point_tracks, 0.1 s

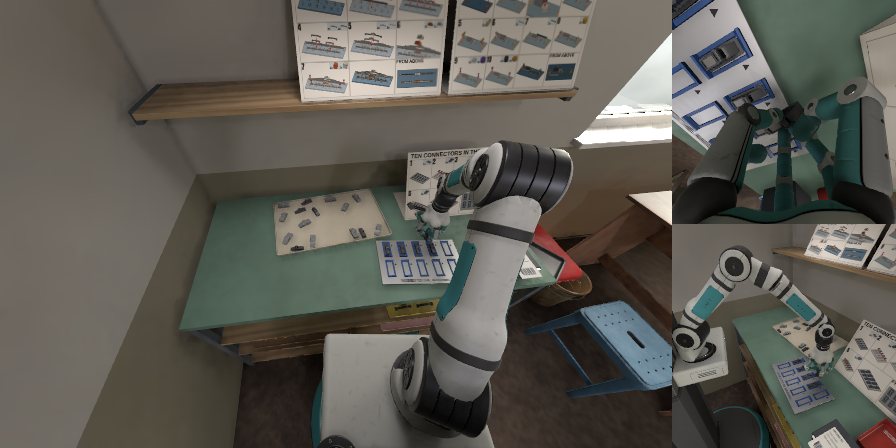R 372 36 917, 0 64 76, 98 -17 15, 12, tips 0 -15 147, 25 -8 108, 8 10 146, -7 11 147, -25 -9 108. Base. Camera 794, 0 -64 -77
0: (436.2, 211.9, 0.825)
1: (422.4, 232.6, 0.914)
2: (429.5, 231.2, 0.919)
3: (0.000, -0.015, 0.147)
4: (0.025, -0.008, 0.108)
5: (0.008, 0.010, 0.146)
6: (-0.007, 0.011, 0.147)
7: (-0.025, -0.009, 0.108)
base: (0.000, 0.000, 0.000)

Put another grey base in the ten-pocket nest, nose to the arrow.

0: (449.6, 216.4, 0.814)
1: (435.5, 236.4, 0.905)
2: (440.3, 236.1, 0.906)
3: (0.000, -0.009, 0.144)
5: (0.005, 0.005, 0.143)
6: (-0.005, 0.006, 0.144)
7: (-0.026, -0.008, 0.109)
